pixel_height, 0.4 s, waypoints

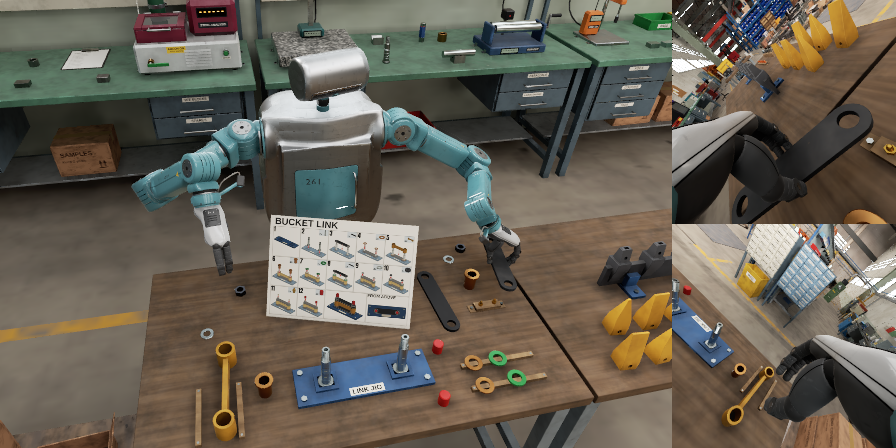R -248 778 840, 1 100 0, 28 0 -96, 36, tips 15 21 124, 23 72 125, 7 72 125. L 534 1033 1137, 0 100 0, -100 0 -5, 43, tips 14 -12 124, 24 -70 126, 6 -70 125. Base. Camera 1118, 1 62 79, 100 -2 0

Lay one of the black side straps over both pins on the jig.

R223261339500500500501t500500500i500500500m500500500 L506258118500514500486t503458488i497522493m499519492 B500499500
